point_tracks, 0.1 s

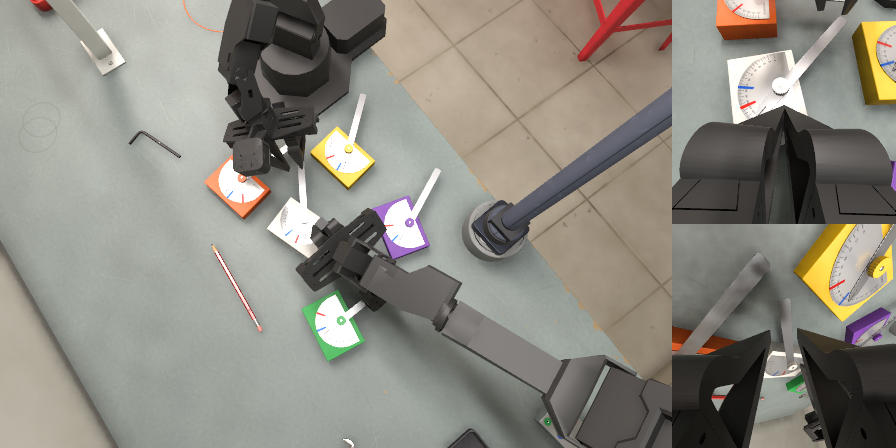R -74 -100 798, 31 55 77, 95 -10 -31, 24. L -31 12 791, -43 -27 86, 76 -63 17, 0. Camera 1607, 0 -22 -98
0: (261.8, 113.2, 0.706)
1: (280.3, 166.5, 0.805)
2: (303.9, 162.8, 0.792)
10: (348.7, 253.0, 0.688)
11: (321.4, 226.0, 0.793)
12: (312.4, 233.5, 0.790)

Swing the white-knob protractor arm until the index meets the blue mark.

0: (261.8, 113.3, 0.706)
1: (280.4, 166.5, 0.805)
2: (303.9, 162.9, 0.792)
10: (348.7, 253.2, 0.688)
11: (321.4, 226.0, 0.793)
12: (312.5, 233.5, 0.789)
